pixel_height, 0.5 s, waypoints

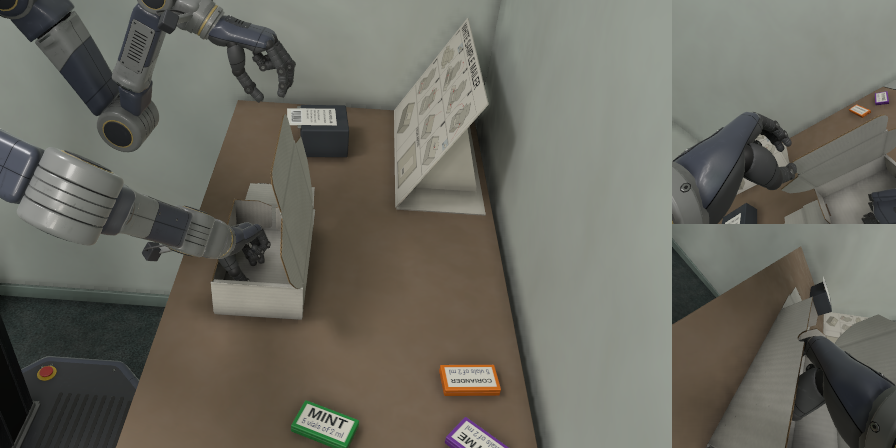R -118 877 951, 42 91 1, 7 -4 100, 57, tips 15 10 124, 22 82 125, 6 83 125, -10 40 66, -22 39 59. L -88 560 1059, 34 93 -16, -94 35 4, 26, tips 15 -26 124, 23 -67 125, 6 -67 125, -10 -40 66, -21 -39 60. Base. Camera 895, 3 62 78, 100 -4 0

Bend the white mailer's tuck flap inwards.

R252278005497500500502t500501500i505505502m500500500r500500500l500500500 L276114290500500500499t500500500i499500500m501500500r500500499l500500500 B500500500
